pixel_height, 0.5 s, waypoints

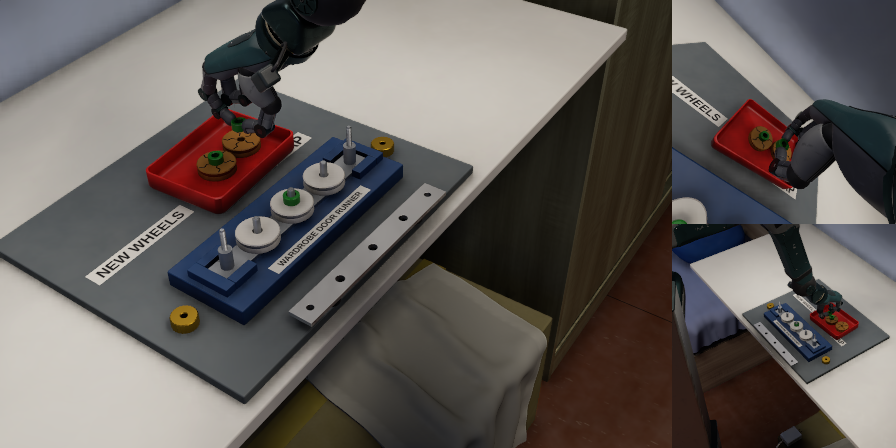R -126 568 831, -3 100 3, -79 -4 61, 5, tips 18 33 106, 19 61 108, 6 45 63. Base. Camera 639, -2 65 76, 100 3 0

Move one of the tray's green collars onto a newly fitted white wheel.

R250184081499483500495t500505498i501494497m500500500 B500500500
